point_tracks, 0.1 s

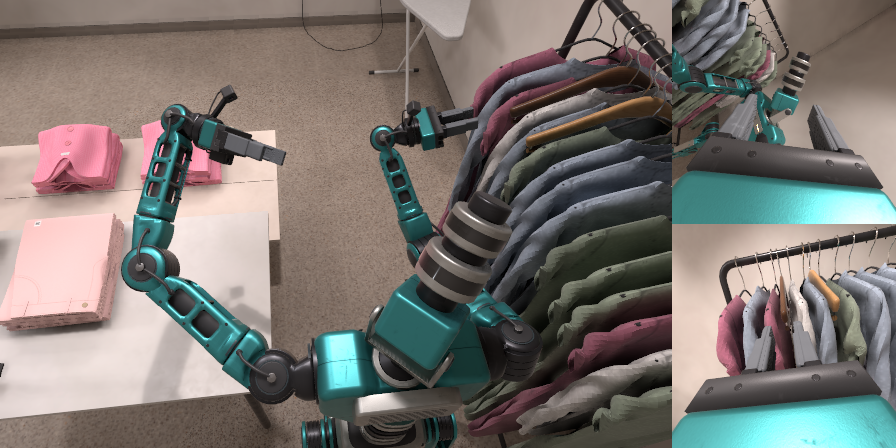R 314 -247 1016, 97 -20 -11, 10 81 -58, 28. L -126 -130 810, 89 35 -30, -33 3 -94, 72. Camera 1253, 2 -57 -82
0: (418.3, 129.3, 1.030)
1: (466.5, 110.9, 1.030)
2: (472.2, 124.5, 1.002)
10: (215.7, 135.0, 0.847)
11: (255.0, 150.3, 0.767)
12: (278.7, 156.3, 0.854)

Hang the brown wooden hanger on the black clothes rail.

done
